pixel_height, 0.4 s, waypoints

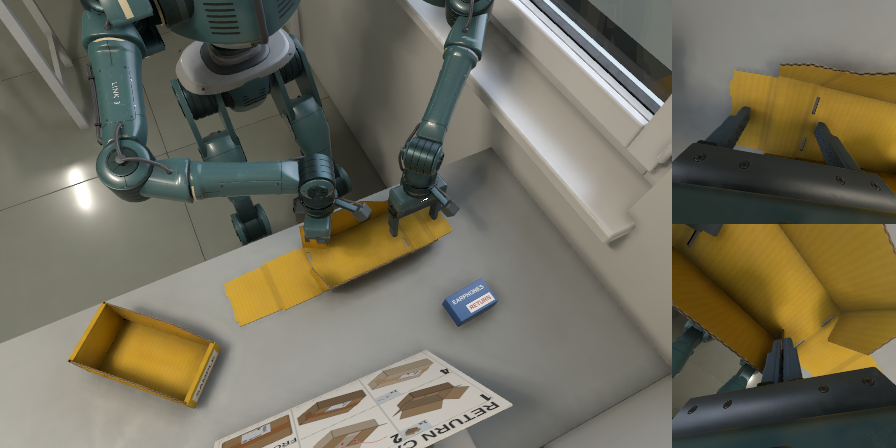R -41 849 460, 1 100 -1, -8 -1 -100, 2. L 160 891 517, 4 99 -10, -90 -1 -43, 90. Base. Camera 907, -1 87 50, 100 1 0

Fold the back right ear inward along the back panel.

R320240056501511500512 L411223002500501502499 B500500500
